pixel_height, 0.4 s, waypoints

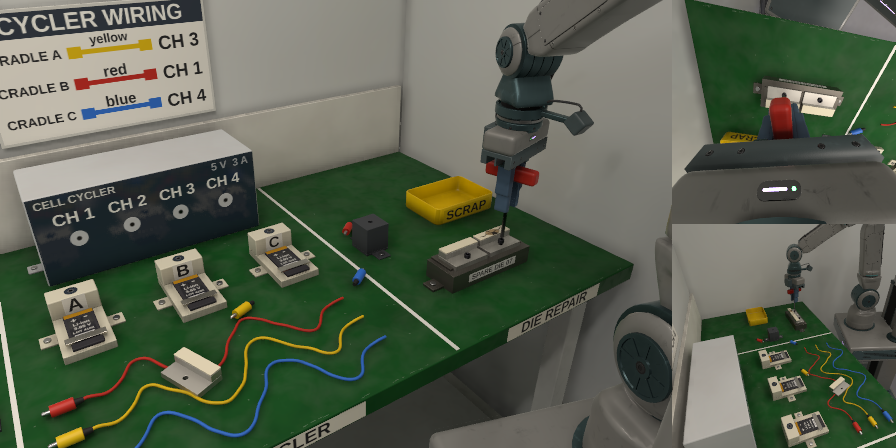R 255 374 761, 0 100 1, -69 0 -73, 17. Camera 489, -1 47 88, 100 2 0

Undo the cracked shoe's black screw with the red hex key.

R506202111500512500483
